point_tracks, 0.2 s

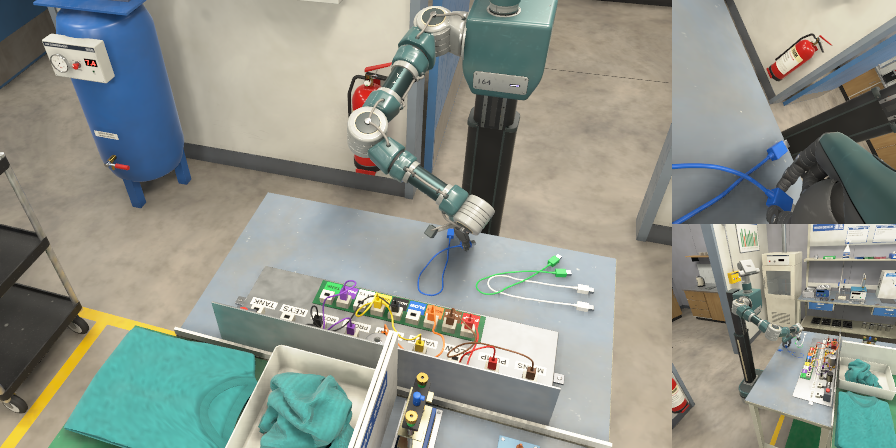R 332 48 1643, 27 68 68, -18 -66 73, 6, tips 15 32 124, 16 62 125, 7 45 64, -10 42 57, -22 42 52. Base. Camera 2003, -5 -73 -68
0: (456.4, 209.5, 1.561)
1: (464.5, 245.0, 1.633)
2: (461.2, 238.2, 1.652)
3: (0.015, 0.032, 0.124)
4: (0.016, 0.062, 0.125)
5: (0.007, 0.045, 0.064)
6: (-0.010, 0.042, 0.057)
7: (-0.022, 0.042, 0.052)
base: (0.000, 0.000, 0.000)

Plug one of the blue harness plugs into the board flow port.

0: (457.2, 210.2, 1.555)
1: (465.1, 247.5, 1.622)
2: (465.2, 242.1, 1.636)
3: (0.016, 0.036, 0.123)
4: (0.016, 0.057, 0.123)
5: (0.007, 0.045, 0.065)
6: (-0.010, 0.042, 0.058)
7: (-0.021, 0.041, 0.052)
